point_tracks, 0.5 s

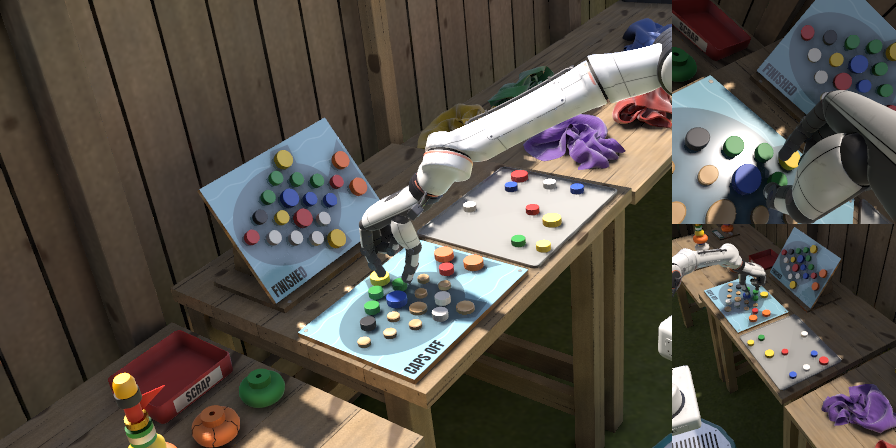R 114 94 1646, 15 87 48, -83 -15 53, 20, tips 21 38 176, 21 96 178, 9 62 103, -14 58 90, -31 56 80. Base. Camera 1764, -16 -87 -47
0: (385.4, 217.7, 1.589)
1: (401.3, 272.3, 1.636)
2: (383.7, 268.7, 1.657)
3: (0.021, 0.038, 0.176)
4: (0.021, 0.096, 0.178)
5: (0.009, 0.062, 0.103)
6: (-0.014, 0.058, 0.090)
7: (-0.031, 0.056, 0.080)
base: (0.000, 0.000, 0.000)

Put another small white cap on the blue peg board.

0: (413.9, 186.8, 1.680)
1: (427.6, 240.2, 1.724)
2: (413.1, 235.1, 1.752)
3: (0.021, 0.037, 0.176)
4: (0.021, 0.095, 0.178)
5: (0.009, 0.062, 0.106)
6: (-0.014, 0.057, 0.093)
7: (-0.031, 0.056, 0.083)
